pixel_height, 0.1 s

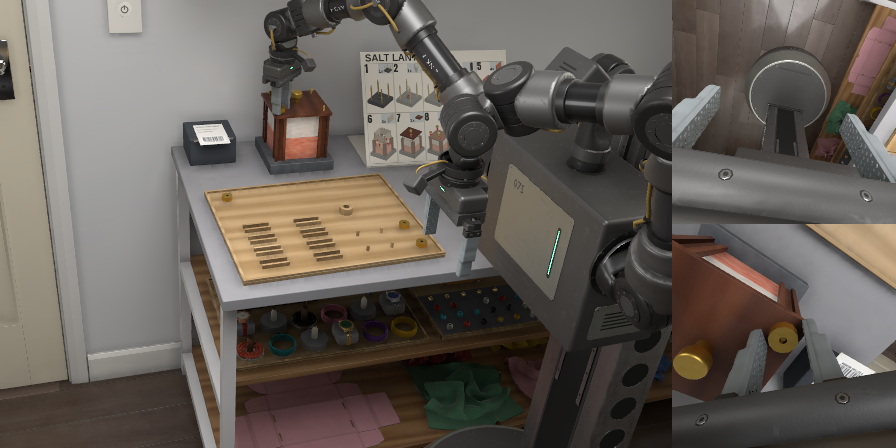R -73 805 1861, 1 100 0, -45 0 -89, 34. L 226 674 1061, 0 100 0, -33 0 94, 110. Base. Camera 982, 4 52 85, 100 -8 0

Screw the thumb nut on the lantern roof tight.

R280106176499441501500 L445246307 B500500500
